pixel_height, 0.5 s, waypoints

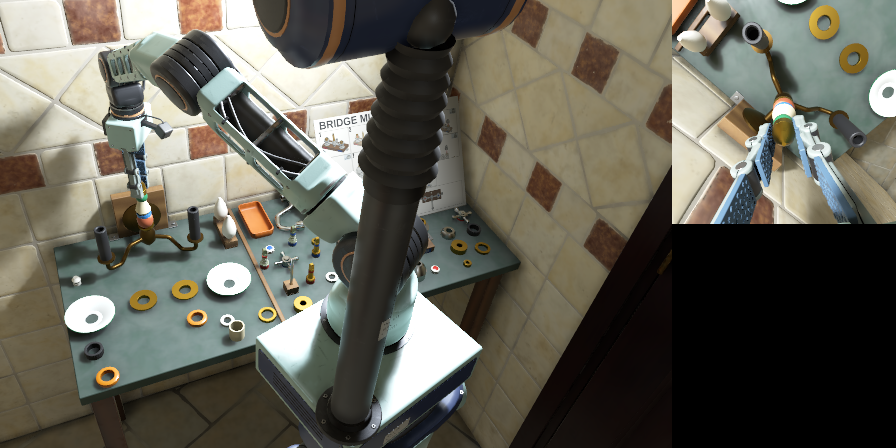R -354 845 1026, -1 100 0, -10 0 -99, 24. Base. Camera 1049, 6 67 74, 100 -9 0

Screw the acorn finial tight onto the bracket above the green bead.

R139183204500483500515 B500500500
